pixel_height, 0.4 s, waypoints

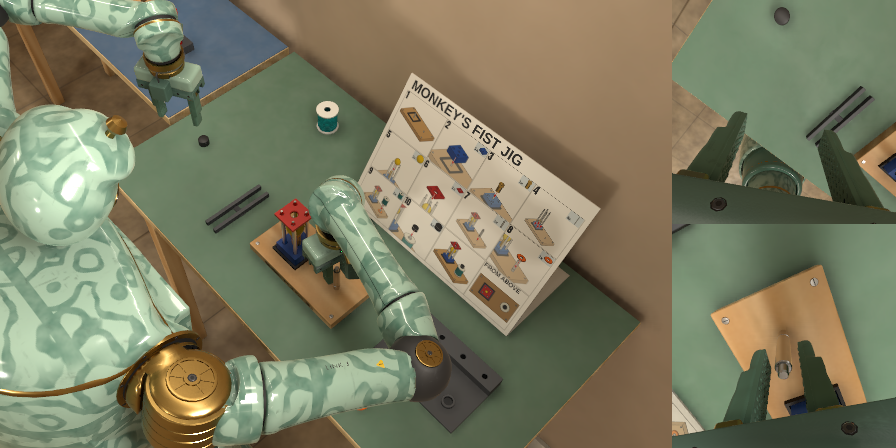R 7 1082 633, 0 100 -2, -85 -1 -53, 25. L -292 959 907, 0 100 0, 95 0 -32, 62. Base. Camera 1158, 0 83 56, 100 -1 0

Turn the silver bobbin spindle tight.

R336271076500482501475 L178113199500500500501
